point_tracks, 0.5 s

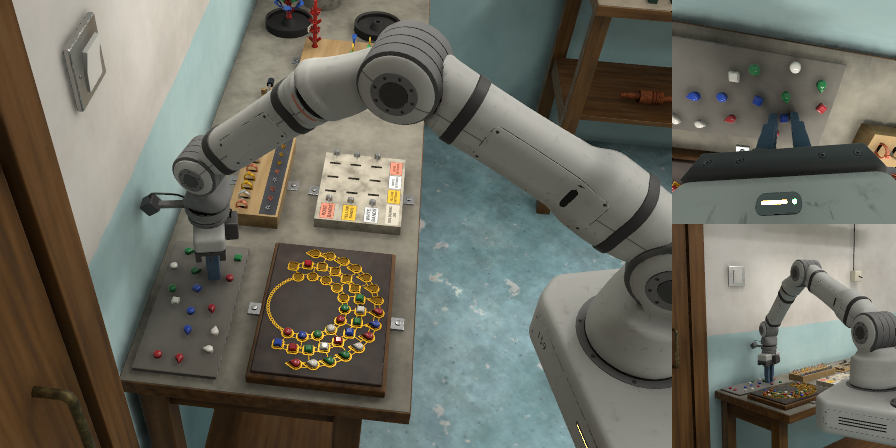R -204 72 1296, -4 71 70, -13 -70 70, 18. Base. Camera 995, 3 -71 -70
0: (207.3, 214.5, 1.212)
1: (213.2, 274.5, 1.283)
2: (212.8, 257.5, 1.310)
base: (0.000, 0.000, 0.000)

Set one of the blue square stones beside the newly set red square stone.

0: (207.3, 214.6, 1.212)
1: (213.0, 270.6, 1.290)
2: (212.8, 261.6, 1.304)
